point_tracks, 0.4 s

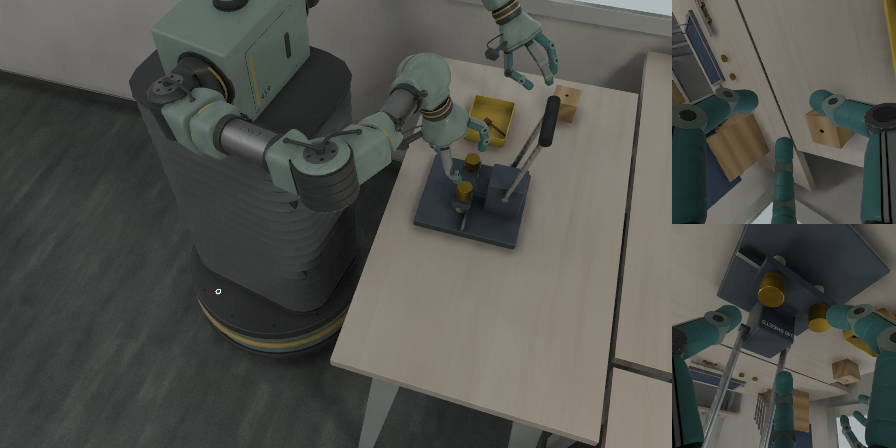R 248 -133 1290, 41 51 76, 21 -86 47, 79, tips 0 -48 147, 42 24 146, -41 24 147. L 454 -322 1413, 55 78 29, -73 29 62, 50, tips 0 33 146, 28 -17 146, -29 -16 146. Base. Camera 1163, -5 -57 -82
0: (441.4, 118.8, 1.200)
1: (455.6, 177.1, 1.267)
2: (461.3, 136.8, 1.314)
3: (0.000, -0.048, 0.147)
4: (0.042, 0.024, 0.146)
5: (-0.041, 0.024, 0.147)
10: (515.9, 28.9, 1.378)
11: (527.2, 83.1, 1.434)
12: (556.8, 69.4, 1.391)
13: (0.000, 0.033, 0.146)
14: (0.028, -0.017, 0.146)
15: (-0.029, -0.016, 0.146)
base: (0.000, 0.000, 0.000)

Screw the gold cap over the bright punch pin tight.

0: (406.7, 142.4, 1.176)
1: (443.6, 194.1, 1.227)
2: (440.6, 152.3, 1.279)
5: (-0.041, 0.025, 0.146)
10: (515.9, 28.9, 1.378)
11: (527.1, 83.1, 1.434)
12: (556.8, 69.4, 1.391)
base: (0.000, 0.000, -0.001)
